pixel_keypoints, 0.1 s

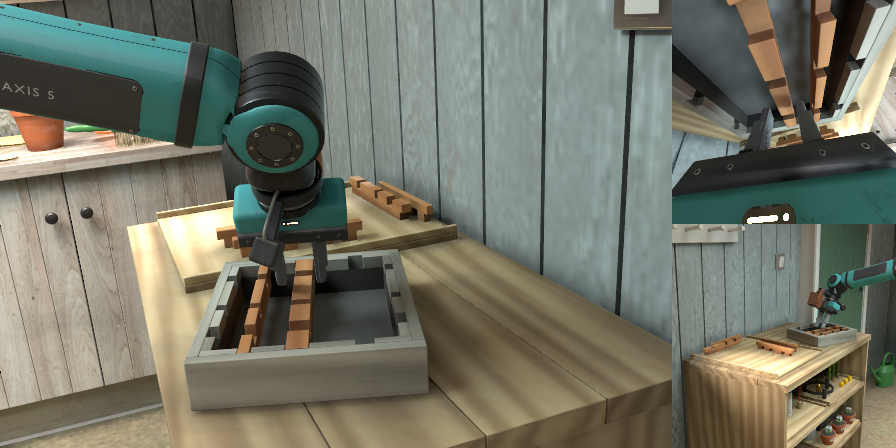R -40 53 754, 6 67 74, -100 8 1, 33. Camera 348, -8 -95 -30

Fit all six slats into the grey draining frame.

R461403561493511555449518554
